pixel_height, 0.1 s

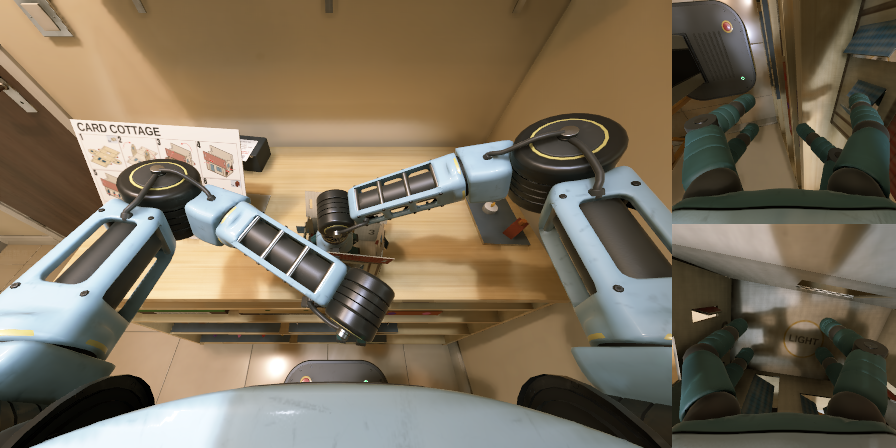R -5 533 296, -2 98 19, 100 0 7, 75, tips 19 -46 132, 19 45 131, -19 45 131, -19 -45 131. L 36 498 133, 3 97 22, 12 -22 97, 95, tips 22 73 128, 19 -38 131, -19 -38 131, -19 23 131. Base. Head 0 54. Camera 553, 0 81 59, 100 0 0

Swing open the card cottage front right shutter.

R334252012501500499501t500500500i500500500m500500501r500497501 L355306051500499500499t500500500i500500500m500500500r500500500 B500500500
